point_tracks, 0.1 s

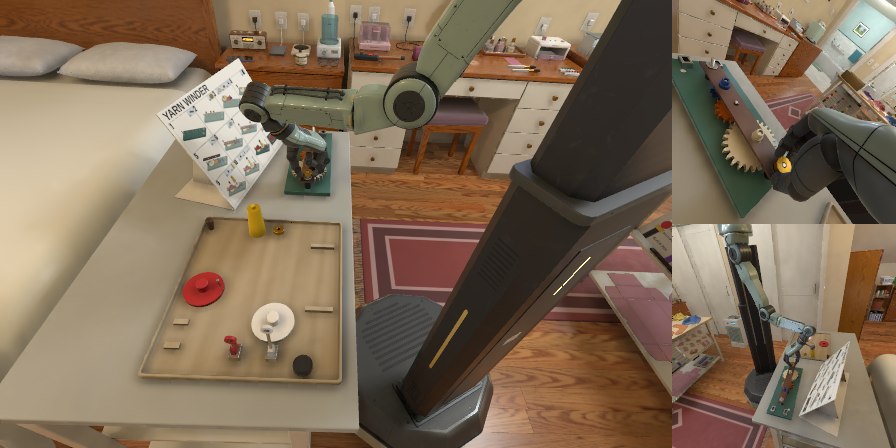R -85 -156 937, -5 71 70, 90 -26 33, 22, tips 18 34 148, 30 74 150, 7 76 149, -13 51 67. Base. Camera 630, 5 -71 -70
0: (305.5, 132.4, 0.852)
1: (299.2, 171.1, 0.930)
2: (312.5, 168.2, 0.944)
3: (0.018, 0.034, 0.148)
4: (0.030, 0.074, 0.150)
5: (0.007, 0.076, 0.149)
6: (-0.013, 0.051, 0.067)
base: (0.000, 0.000, 0.000)

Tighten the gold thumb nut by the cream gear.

0: (304.9, 132.3, 0.852)
1: (298.3, 171.1, 0.929)
2: (312.6, 168.0, 0.944)
3: (0.018, 0.032, 0.148)
4: (0.030, 0.076, 0.150)
